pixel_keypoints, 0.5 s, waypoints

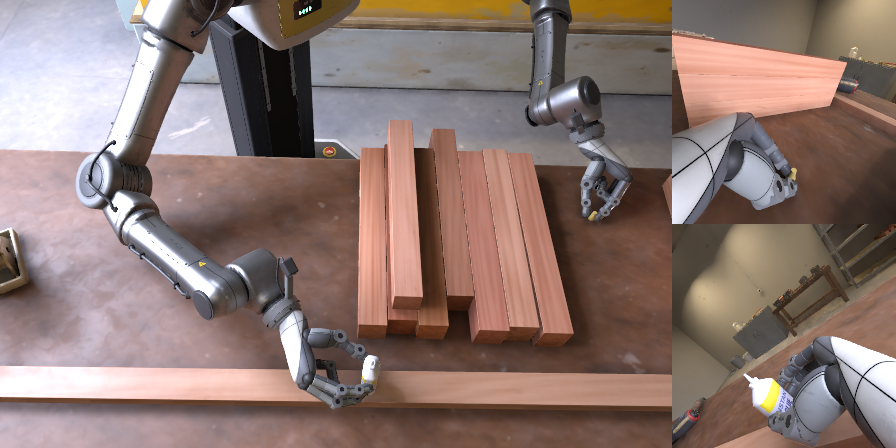R 43 231 818, 95 31 10, -21 83 -51, 27, tips 15 27 133, 25 70 135, 6 71 135, -11 47 60. L 522 -22 1081, -27 94 22, -92 -32 22, 0, tips 16 -38 134, 18 -60 136, 7 -48 68, -11 -47 61. Camera 899, 0 -56 -83

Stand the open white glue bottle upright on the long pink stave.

R455693511530711506526742515t496524492i500490497m500489495r500500500 L778397501749480501762485500t500501500i500499500m500500500r500500500
